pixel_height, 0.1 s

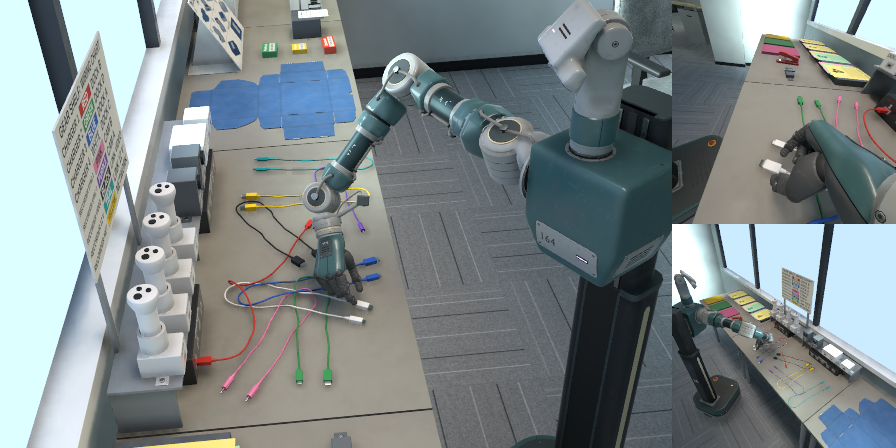R -14 1131 1365, 44 89 -14, -30 0 -95, 17, tips 15 25 124, 15 69 125, 6 44 74, -10 40 66, -22 40 59. Base. Camera 1168, -3 57 82, 100 5 0

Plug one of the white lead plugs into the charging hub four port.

R357298022500499500501t500500500i500500500m500500500l500500500 B500500500
